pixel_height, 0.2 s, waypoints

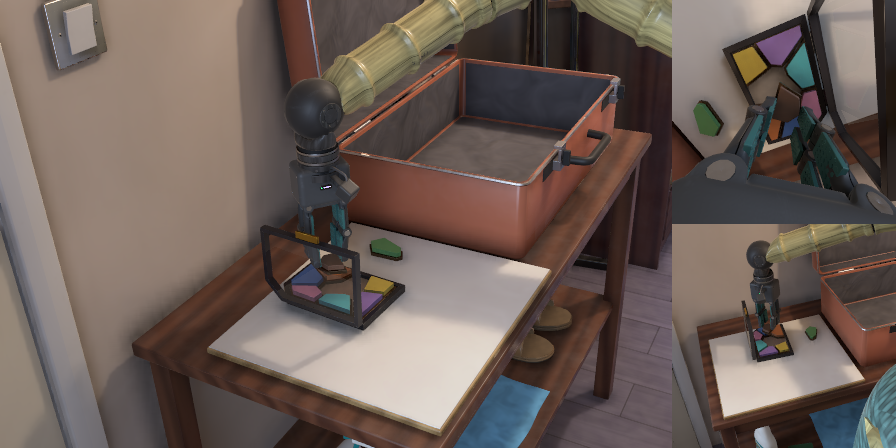R -60 658 1117, 0 100 0, -95 0 -32, 31. Camera 748, -3 48 87, 100 7 0

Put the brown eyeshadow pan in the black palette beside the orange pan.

R327259067500518500495
